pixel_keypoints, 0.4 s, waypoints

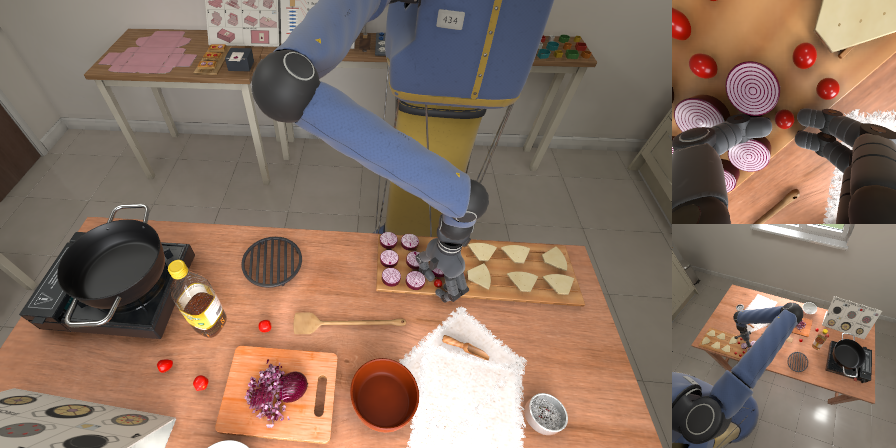R 281 171 1094, 2 65 76, 57 62 -55, 28, tips 0 -26 158, 15 25 159, -15 25 160. Base. Camera 970, -3 -64 -77

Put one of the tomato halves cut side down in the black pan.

R607552501593582499603597503t500504499i500497499m500496499 B500500500
